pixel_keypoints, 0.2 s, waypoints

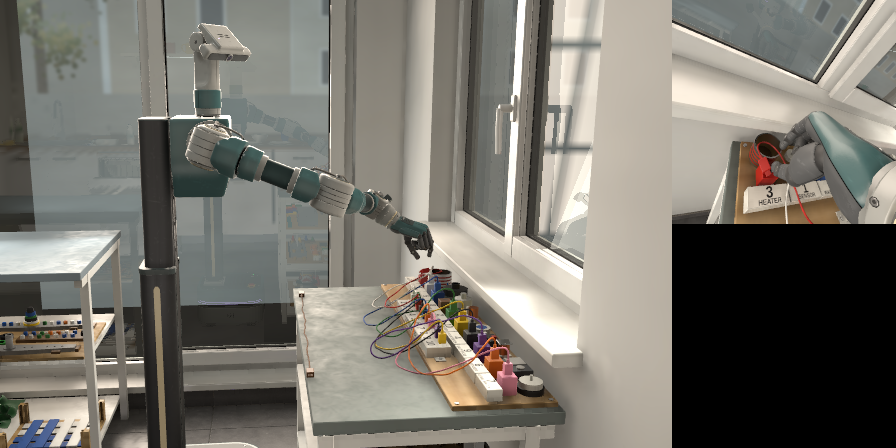R 267 92 2125, 30 90 30, 91 -18 -37, 11, tips 15 28 125, 16 65 126, 6 44 74, -10 40 66, -22 39 59. Base. Camera 1434, 1 -98 -20

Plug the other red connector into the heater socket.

R572493501582545501588543502t500500500i500500500m500500500r500500500l500500499 B500500500
